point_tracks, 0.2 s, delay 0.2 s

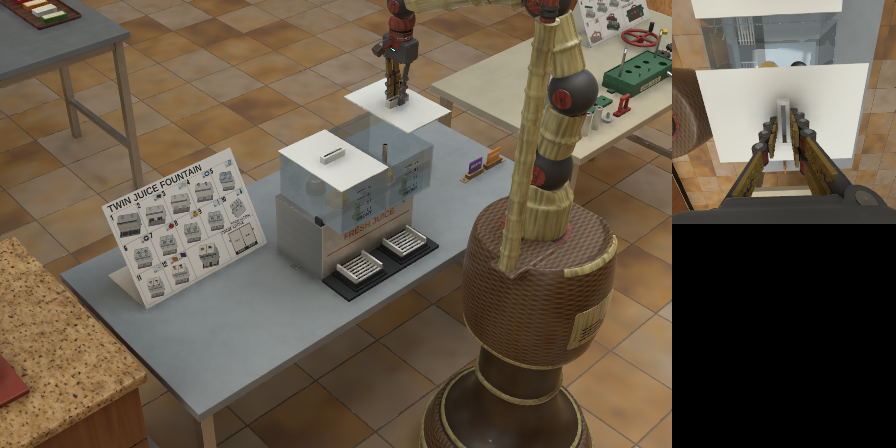R 170 -352 2424, -1 78 62, -67 -46 58, 18. Base. Camera 1616, 1 -79 -61
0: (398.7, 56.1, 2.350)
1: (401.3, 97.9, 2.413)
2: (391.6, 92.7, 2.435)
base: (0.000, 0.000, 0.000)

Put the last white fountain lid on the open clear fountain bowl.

0: (392.3, 71.9, 2.330)
1: (394.0, 113.2, 2.395)
2: (386.5, 109.1, 2.412)
